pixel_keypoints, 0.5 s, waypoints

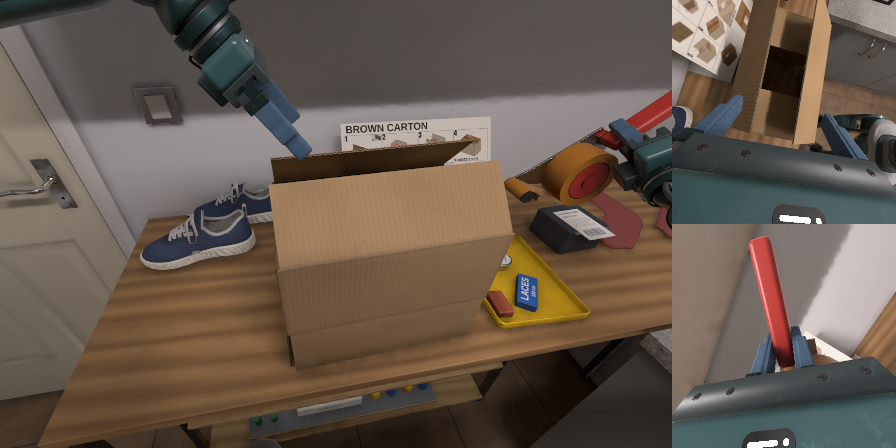R 503 -162 544, 5 -75 66, 61 54 58, 22. L -55 -124 401, 57 56 59, 21 60 -77, 110. Base. Head -12 38. Camera 553, 0 -79 -62

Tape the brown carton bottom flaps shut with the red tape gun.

R802452528763379538763391514 L464307653527434654506379610 B500500500 E501500
